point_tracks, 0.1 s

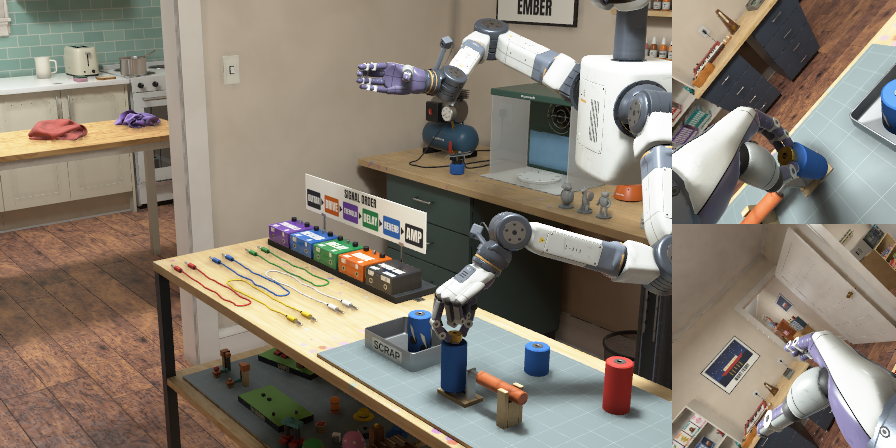R 114 -358 2142, -42 19 -89, -89 -24 38, 96, tips 15 -12 123, 21 106 124, 4 106 125, -13 107 122, -28 104 102. L 228 208 1728, 2 96 27, 95 -11 30, 20, tips 17 -30 124, 23 -64 125, 6 -65 125, -10 -40 60, -21 -40 55. Base. Camera 827, -1 -96 -28
0: (401.0, 70.7, 2.248)
1: (405.5, 77.1, 2.120)
2: (361.0, 68.4, 2.164)
3: (0.015, -0.012, 0.123)
4: (0.021, 0.106, 0.124)
5: (0.004, 0.106, 0.125)
6: (-0.013, 0.107, 0.122)
7: (-0.028, 0.104, 0.102)
10: (454.5, 272.0, 1.695)
11: (463.1, 329.6, 1.734)
12: (444.3, 332.6, 1.722)
13: (0.017, -0.030, 0.124)
14: (0.023, -0.064, 0.125)
15: (0.006, -0.065, 0.125)
16: (-0.010, -0.040, 0.060)
17: (-0.021, -0.040, 0.055)
base: (0.000, 0.000, 0.000)

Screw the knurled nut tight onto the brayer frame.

0: (400.8, 70.8, 2.248)
1: (405.2, 77.1, 2.120)
2: (360.7, 68.5, 2.163)
10: (455.2, 272.4, 1.693)
11: (460.6, 331.7, 1.725)
12: (447.5, 330.9, 1.730)
13: (0.015, -0.043, 0.121)
14: (0.022, -0.058, 0.123)
15: (0.006, -0.058, 0.122)
16: (-0.010, -0.041, 0.057)
17: (-0.021, -0.041, 0.053)
